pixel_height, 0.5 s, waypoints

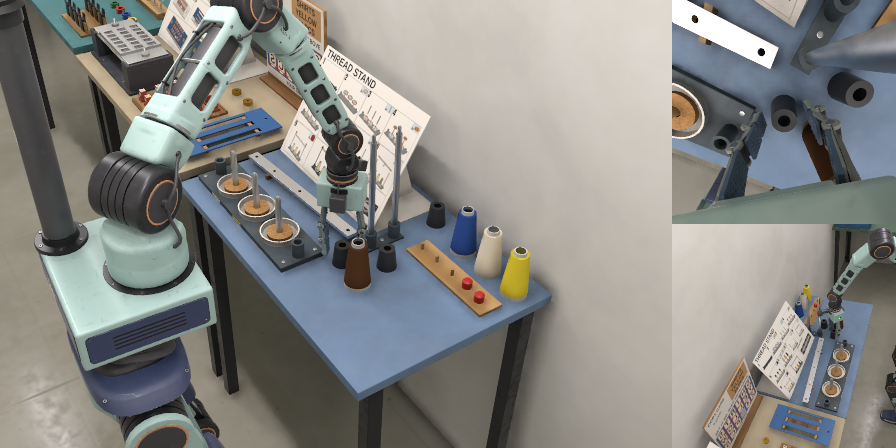R 13 1107 1337, 0 100 0, 98 0 -22, 60. Base. Camera 1151, 0 62 79, 100 0 0

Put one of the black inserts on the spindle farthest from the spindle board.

R341246045500500500472 B500500500
